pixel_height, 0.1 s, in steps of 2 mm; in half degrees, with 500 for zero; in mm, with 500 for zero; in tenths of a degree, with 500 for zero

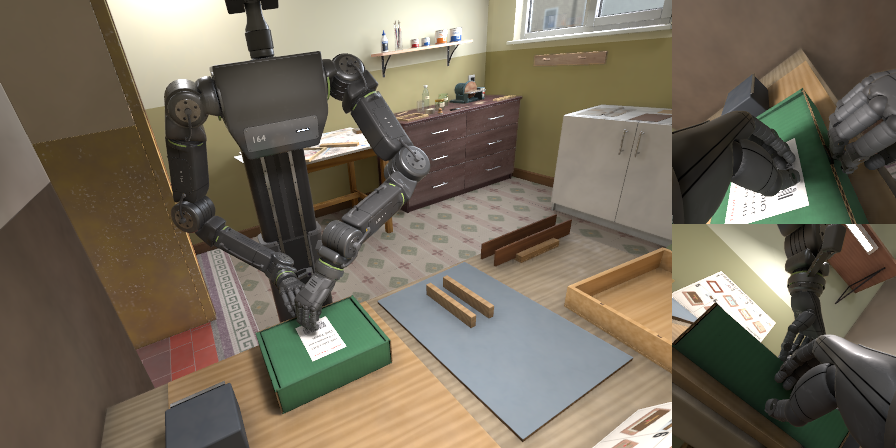R -145 574 694, 31 64 -70, 26 -77 -59, 20, tips 12 23 105, 17 55 105, 3 55 105, -10 56 102, -23 57 92. L -124 536 630, -4 100 3, 78 2 63, 8, tips 12 -29 104, 17 -49 105, 3 -50 106, -11 -50 102, -23 -52 92. Base. Camera 1442, -6 43 90, 99 13 0

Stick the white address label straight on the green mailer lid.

R302307438500500500520t500490500i500511500m500510500r500511500l500510500 L314308464500500500525t500513500i500487500m501486499r500491500l500488500 B500500500
